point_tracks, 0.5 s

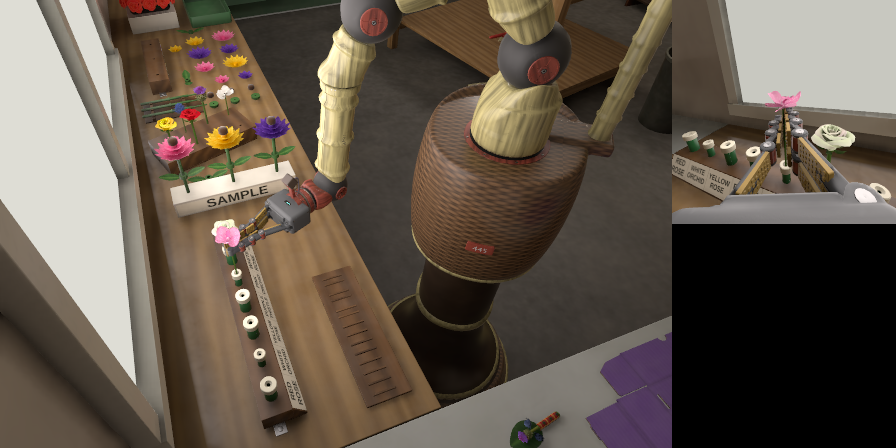R -217 47 985, -74 51 -45, -68 -54 50, 2. Base. Camera 1772, 0 -68 -73
0: (277.2, 216.8, 1.038)
1: (235.2, 248.4, 0.979)
2: (229.3, 242.5, 0.990)
base: (0.000, 0.000, 0.000)

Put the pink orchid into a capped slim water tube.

0: (279.0, 231.7, 1.075)
1: (238.4, 262.8, 1.017)
2: (233.2, 257.5, 1.027)
